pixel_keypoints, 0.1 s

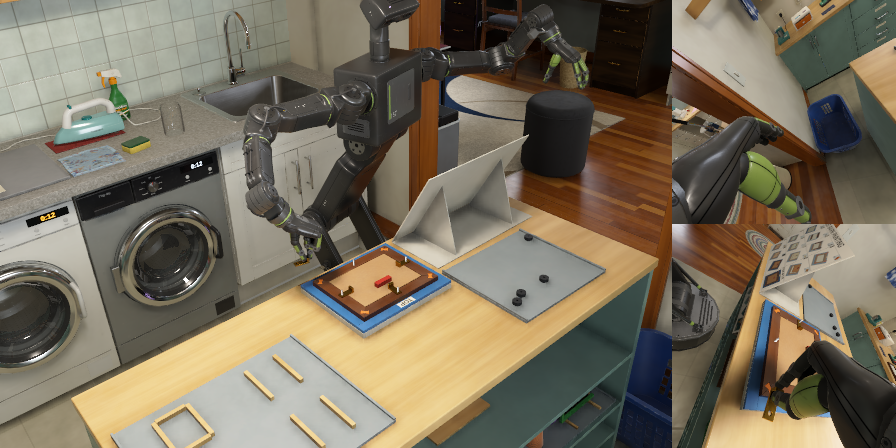R -73 82 1733, 6 89 46, 94 -20 26, 0, tips 15 36 124, 17 52 126, 6 45 63, -10 43 56, -22 41 51. L 739 -459 2149, 6 86 51, -81 -26 53, 96, tips 15 12 123, 21 -106 124, 4 -106 125, -13 -107 122, -28 -104 102. Base. Camera 1061, -6 -86 -50

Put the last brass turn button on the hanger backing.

R484484492483547494490545492t503515495i501491497m500500500r500500500l501499500 L729233500708284500743292500 B500500500
